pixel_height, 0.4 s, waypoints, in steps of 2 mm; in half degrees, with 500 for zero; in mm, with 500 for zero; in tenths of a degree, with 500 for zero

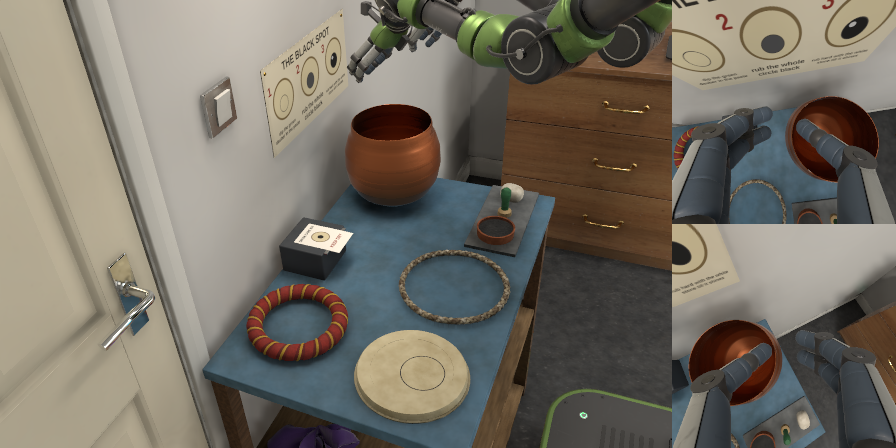R 155 550 1478, -29 81 52, 75 -15 64, 25, tips 0 -22 145, 12 21 147, -12 21 147. L 16 550 1333, -53 81 27, 61 14 78, 25, tips 0 22 146, 12 -21 146, -12 -21 146. Base. Camera 1684, -5 58 81, 100 8 0

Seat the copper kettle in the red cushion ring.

R420041567500500500499t500500500i500500500m500500500 L363069567500500500501t500500500i500499500m500499500 B517521481
